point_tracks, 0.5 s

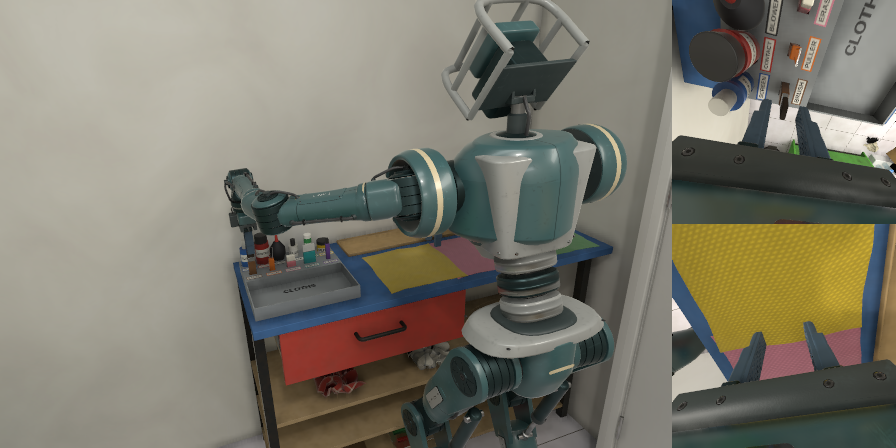R 307 49 1450, 6 93 37, -31 -34 89, 46. L -256 70 1364, 6 92 38, 31 34 -89, 30. Base. Camera 685, -6 -93 -37
0: (432.7, 202.6, 1.405)
1: (437.4, 242.3, 1.421)
2: (427.0, 234.6, 1.480)
10: (243.3, 208.6, 1.319)
11: (250.1, 249.7, 1.341)
12: (247.6, 243.2, 1.386)
base: (0.000, 0.000, 0.000)

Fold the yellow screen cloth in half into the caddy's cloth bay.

0: (432.6, 206.2, 1.409)
1: (437.3, 245.7, 1.425)
2: (427.0, 237.9, 1.484)
10: (269.0, 194.3, 1.300)
11: (275.5, 236.3, 1.322)
12: (272.3, 230.2, 1.367)
